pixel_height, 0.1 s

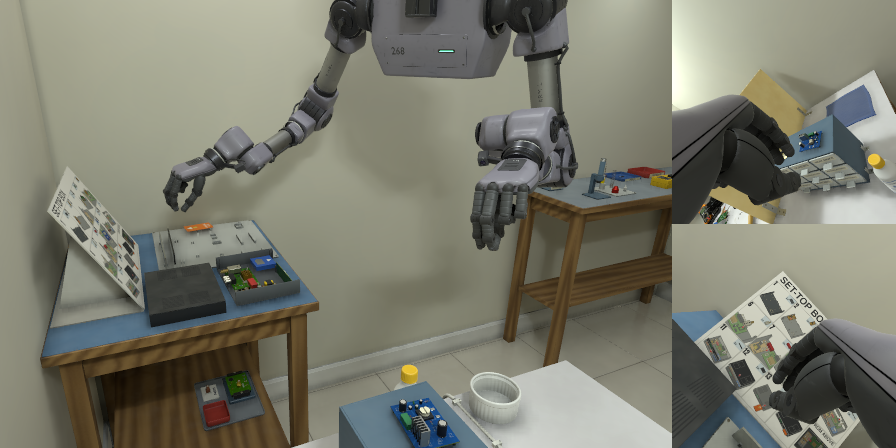R -400 383 1176, -34 93 -12, -73 -34 -59, 8, tips 15 36 124, 22 59 125, 5 59 125, -11 40 66, -27 37 59. L 240 274 682, -10 93 -36, 64 33 69, 18, tips 15 -30 124, 22 -64 126, 5 -63 125, -11 -40 66, -27 -38 60. Base. Camera 566, 0 34 94, 100 -1 0

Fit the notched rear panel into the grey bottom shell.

R171214148501511492501t500498501i500500501m500501500r500500500l500500500 L489240292500500500501t500500500i500500500m500500500r500500500l500500500 B500500500
